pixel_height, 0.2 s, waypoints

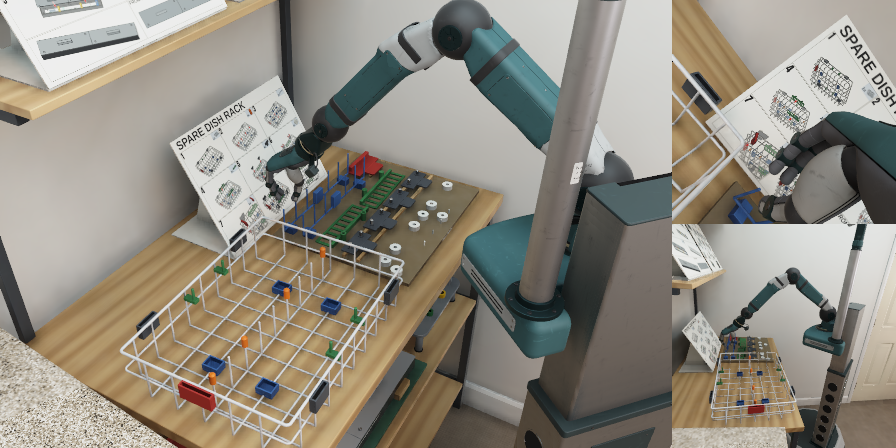R -110 855 1300, 5 99 11, -92 0 39, 22, tips 15 28 124, 24 65 126, 6 65 125. Base. Camera 998, 0 58 81, 100 0 0

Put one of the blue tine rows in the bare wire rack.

R286193143500500500499t500499500i500501500m500500500 B525499451
